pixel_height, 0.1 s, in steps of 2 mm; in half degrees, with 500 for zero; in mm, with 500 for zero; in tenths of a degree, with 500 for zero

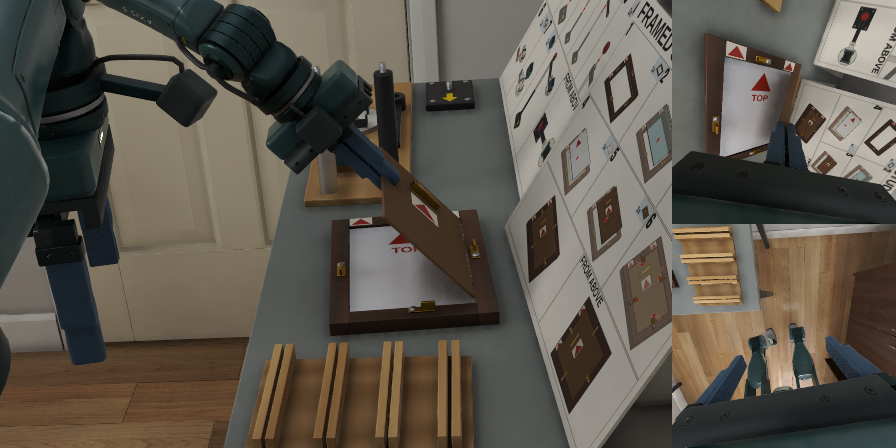R -190 362 612, 0 100 0, 11 0 -99, 110. L 6 507 1050, 66 75 -3, 76 -66 1, 2. Base. Camera 1415, -4 47 88, 100 9 0

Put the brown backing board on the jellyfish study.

L386177454503500500498
